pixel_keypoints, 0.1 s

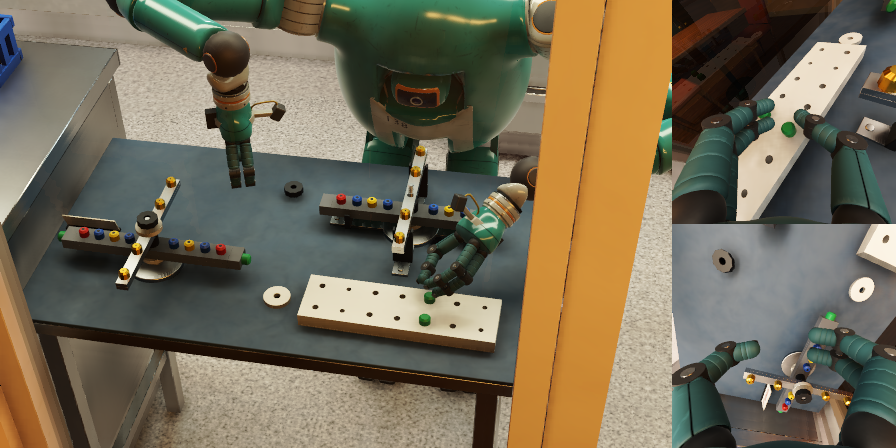R -160 -89 1844, 4 74 67, 15 65 -74, 47, tips 0 -33 129, 12 32 131, -12 31 131. L 153 91 1756, -71 70 -5, -37 -32 87, 21, tips 0 20 145, 12 -18 147, -12 -18 146. Base. Camera 1303, -4 -75 -66

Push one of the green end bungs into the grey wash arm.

R398335500403402501407440499t500501500i500500500m500500500 L645508503587578504600594501t500500500i500500500m500500500 B500500500
